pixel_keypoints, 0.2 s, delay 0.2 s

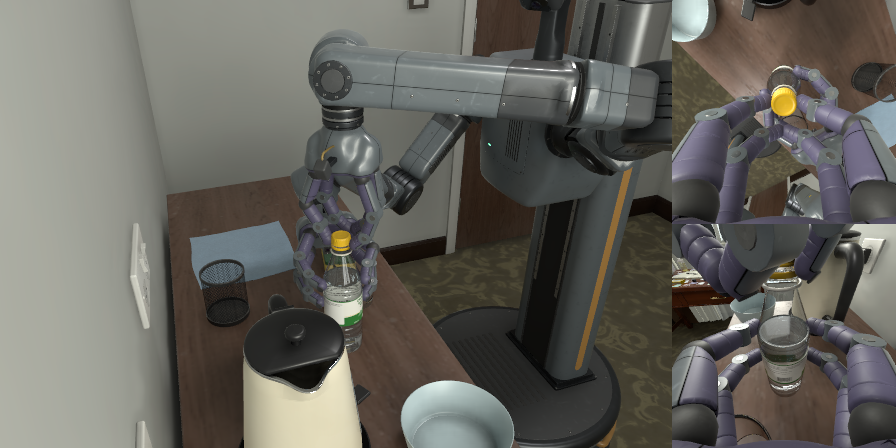R 10 105 885, 20 71 -68, -98 13 -16, 52, tips 22 -36 175, 22 36 175, -22 38 176, -22 -38 176. L 16 12 855, 3 88 48, -92 -16 35, 26, tips 22 22 176, 22 -23 175, -22 -7 175, -22 7 175. Camera 640, -3 -87 -49

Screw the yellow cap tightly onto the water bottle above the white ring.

R491515501522589499488597502t500515496i500477494m500475494r500524494 L511406496505506497520514496t500477490i500532486m500529483r500471483
